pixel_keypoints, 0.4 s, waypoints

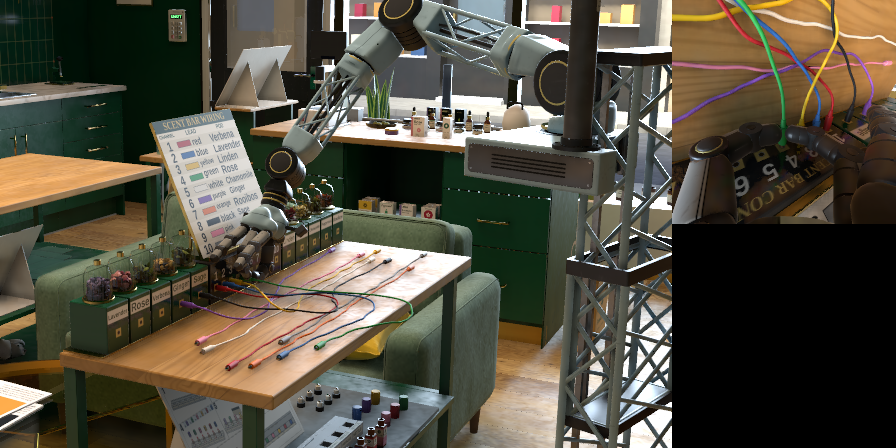R -201 125 2371, -30 92 -24, -35 -34 -87, 3, tips 0 -15 158, 30 111 167, 0 11 161, -30 118 163. Base. Camera 1569, 2 -98 -22

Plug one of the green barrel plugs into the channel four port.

R426508501411581500408578503t500517489i500487508m500474482r500491506 B500500500
